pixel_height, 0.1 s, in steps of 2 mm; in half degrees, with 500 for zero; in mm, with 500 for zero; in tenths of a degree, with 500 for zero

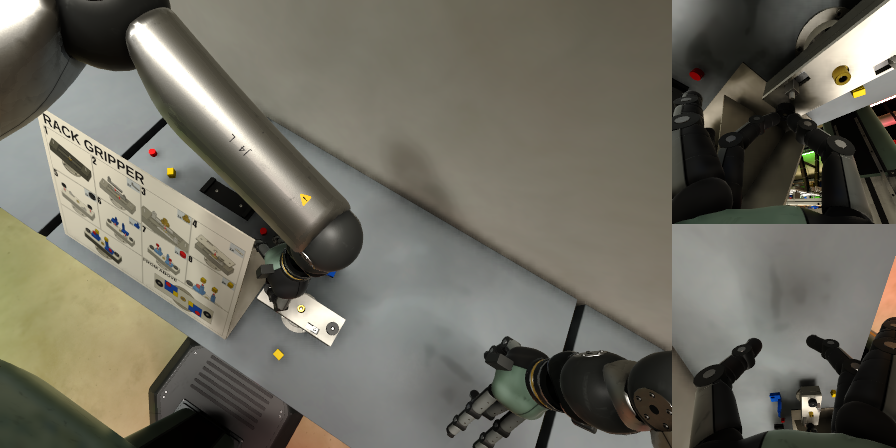R 319 576 -39, 0 100 -1, -52 -1 -85, 52, tips 0 -35 145, 23 103 129, 0 34 147, -23 103 129. L -51 637 118, -33 94 -6, 21 1 -98, 7, tips 0 12 144, 23 -92 138, 0 -12 146, -23 -90 139. Base. Camera 1582, 11 93 36, 99 -11 0

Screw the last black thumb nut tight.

R484375503500500500499t500500500i500500500m500500500r500500500 L271285472500502500493t500488494i500502501m500521488r500502501 B500500500
